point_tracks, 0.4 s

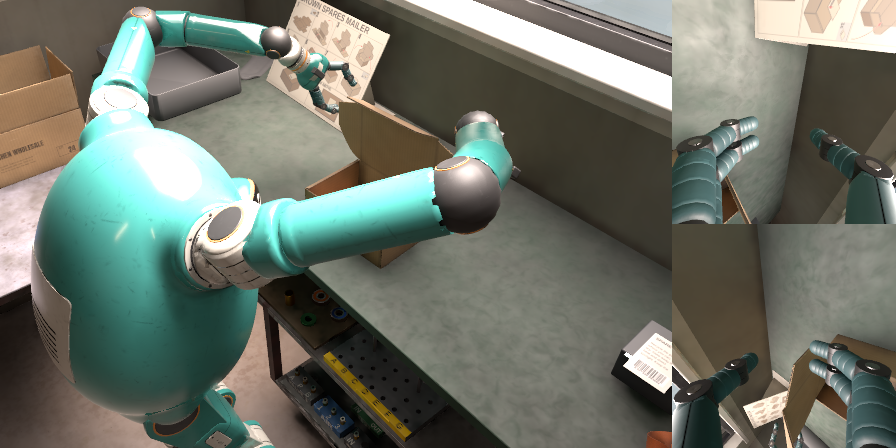R 293 -118 1269, 25 14 96, -55 83 2, 56, tips 0 -37 145, 12 36 147, -12 36 147. L 18 -327 1596, 67 37 65, 54 -84 -7, 56, tips 0 37 146, 12 -36 146, -12 -36 147. Base. Camera 982, 0 -76 -64
0: (478.8, 149.2, 1.154)
1: (491.5, 148.4, 1.268)
2: (470.4, 180.1, 1.269)
3: (0.000, -0.037, 0.145)
4: (0.012, 0.036, 0.147)
5: (-0.012, 0.036, 0.147)
10: (309.3, 68.5, 1.519)
11: (350.3, 80.7, 1.594)
12: (334.1, 106.5, 1.599)
13: (0.000, 0.037, 0.146)
14: (0.012, -0.036, 0.146)
15: (-0.012, -0.036, 0.147)
base: (0.000, 0.000, 0.000)

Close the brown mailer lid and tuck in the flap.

0: (488.2, 163.2, 1.210)
1: (503.7, 158.7, 1.320)
2: (483.6, 189.6, 1.326)
3: (0.000, -0.038, 0.145)
10: (309.3, 68.1, 1.518)
11: (350.5, 80.3, 1.593)
12: (334.1, 106.2, 1.599)
